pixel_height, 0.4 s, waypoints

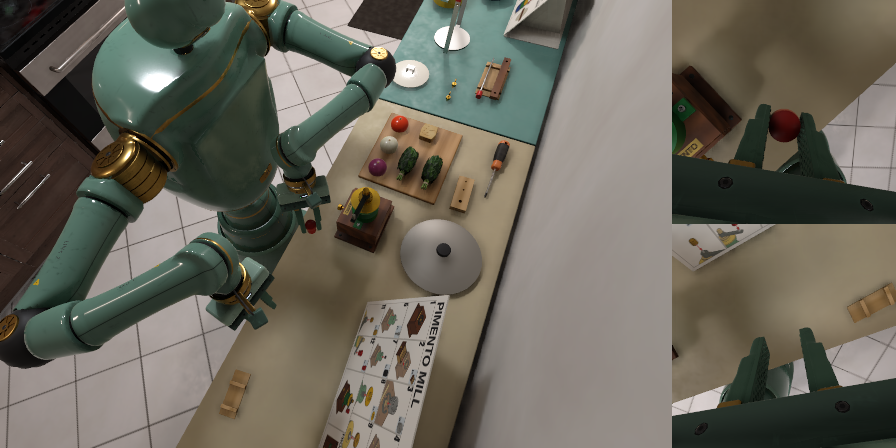R -177 702 154, 19 97 -13, -56 0 -83, 30. L -101 784 376, 7 92 -38, -98 -1 -20, 26. Base. Camera 940, -5 90 43, 100 5 0

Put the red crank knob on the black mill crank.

R262311238500500500500 L344199211501486500490 B500500500
